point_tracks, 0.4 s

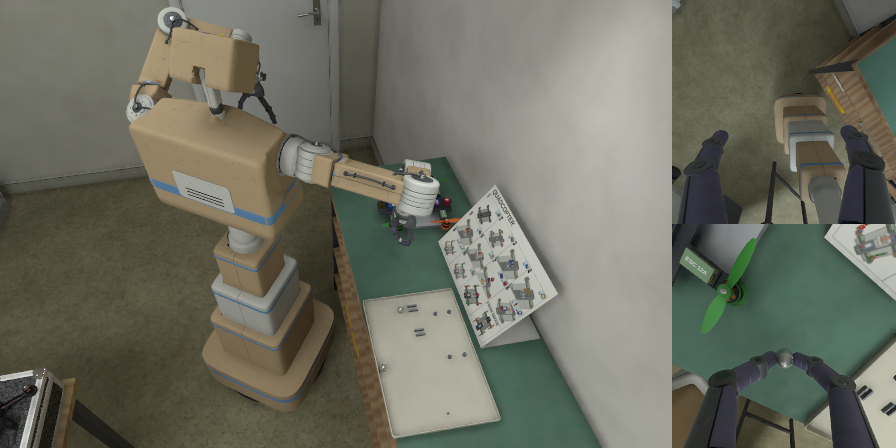R 221 53 1546, 1 66 75, 65 56 -51, 14, tips 0 -15 146, 0 15 146. L -298 -406 1708, 1 66 75, 91 30 -28, 126, tips 0 75 146, 0 -74 147. Base. Camera 1293, -1 -66 -75
0: (403.5, 214.7, 1.456)
1: (396.3, 235.8, 1.555)
2: (403.5, 241.5, 1.537)
3: (0.000, -0.015, 0.146)
4: (0.000, 0.015, 0.146)
10: (250.9, 86.8, 1.618)
11: (272.7, 119.6, 1.688)
12: (239.2, 110.5, 1.728)
13: (0.000, 0.075, 0.146)
14: (0.000, -0.074, 0.147)
base: (0.000, 0.000, 0.000)

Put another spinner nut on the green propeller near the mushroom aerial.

0: (403.2, 194.6, 1.502)
1: (397.2, 217.9, 1.595)
2: (402.5, 219.8, 1.588)
3: (0.000, -0.007, 0.143)
4: (0.000, 0.004, 0.142)
10: (251.0, 86.8, 1.618)
11: (272.7, 119.6, 1.688)
12: (239.2, 110.4, 1.729)
